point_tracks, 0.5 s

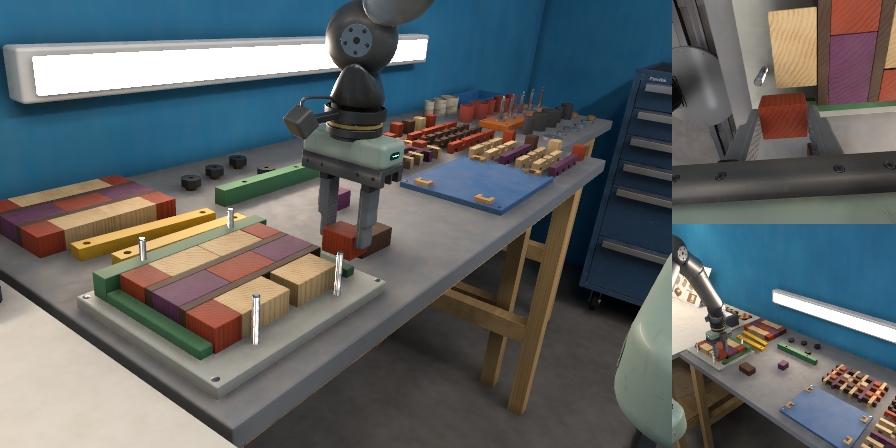R 12 9 691, -7 92 38, -79 -28 54, 42. Base. Camera 351, 7 -92 -38
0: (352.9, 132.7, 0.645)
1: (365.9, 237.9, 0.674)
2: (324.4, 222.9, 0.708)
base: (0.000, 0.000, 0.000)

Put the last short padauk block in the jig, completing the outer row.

0: (351.0, 141.8, 0.649)
1: (360.1, 244.7, 0.681)
2: (325.5, 231.5, 0.709)
